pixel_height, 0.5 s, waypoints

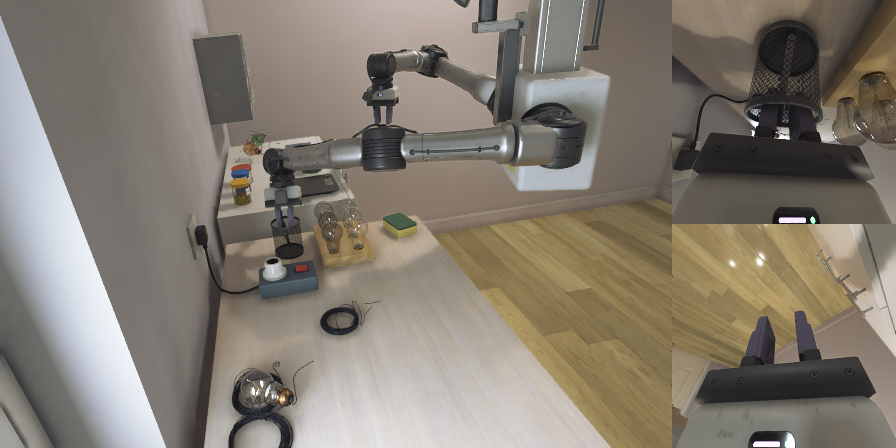R 131 341 1460, 0 100 0, -92 0 38, 28. L -184 517 1076, 0 92 -40, 100 0 0, 17. Base. Camera 605, -4 44 90, 100 8 0

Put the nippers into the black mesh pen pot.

R383119265500500500534 L283211124500500500501 B500500500
